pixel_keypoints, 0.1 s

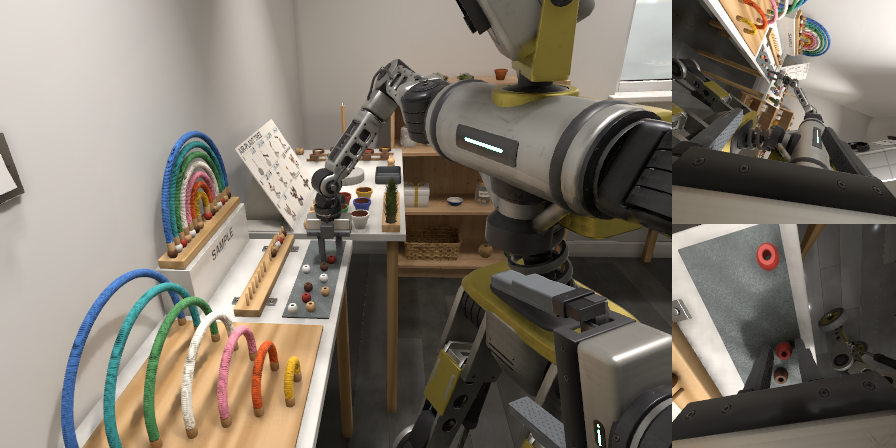R -12 89 1169, 5 91 42, 99 0 -13, 31. L 154 105 373, -26 -15 96, -20 -96 -20, 110. Base. Camera 587, -5 -91 -42

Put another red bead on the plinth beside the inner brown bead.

R492487500488549499501549501 L813812500671577500689784500 B500500500
